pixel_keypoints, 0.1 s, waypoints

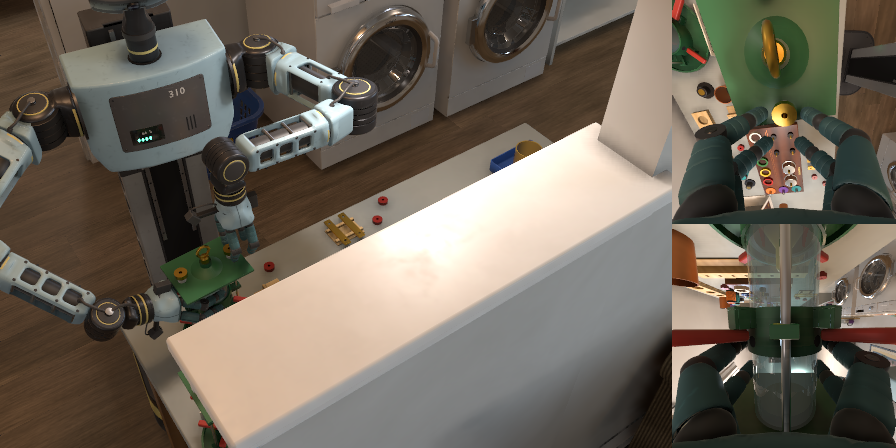R -258 133 1544, 79 -21 57, -57 -58 58, 67, tips 19 -41 130, 19 43 131, -19 39 131, -19 -37 131. L -195 42 1511, 1 70 71, -44 -64 64, 33, tips 19 25 131, 19 -24 131, -19 -20 130, -19 20 130. Base. Camera 1343, -2 -70 -71

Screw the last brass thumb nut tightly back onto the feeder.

R319621500382613503364579497t500532492i507450483m507453482r507545482 L392460504389520498408531510t500500500i500500500m500497500r500503500 B500500500
